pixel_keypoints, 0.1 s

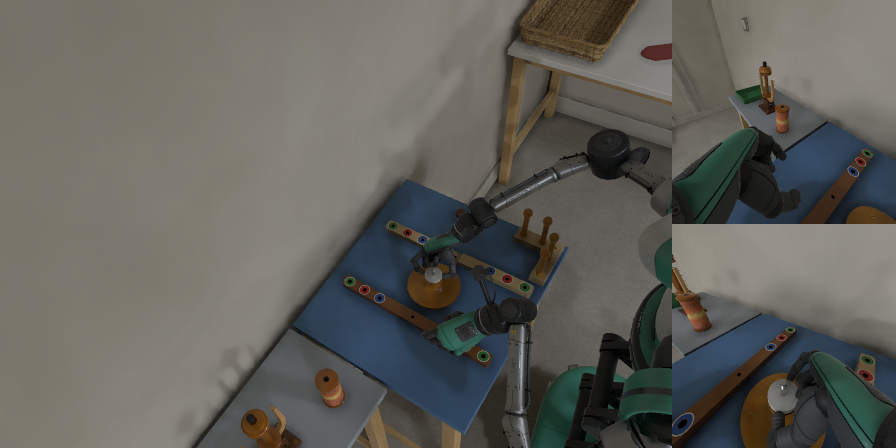R 260 143 1530, -4 94 34, -94 -16 32, 30, tips 16 17 108, 16 77 108, 6 45 64, -10 42 57, -22 41 52. L 230 233 1306, -20 11 97, 83 -51 23, 28, tips 15 -17 124, 15 -77 126, 6 -43 74, -10 -40 66, -22 -39 60. Base. Camera 1401, -15 -58 -80

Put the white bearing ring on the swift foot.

R601512492606578492585570494t499493505i499504504m500498507r500499503l501499503 L620656500606643499592658501t500500500i500500500m500500500r500500500l501500501 B500500500
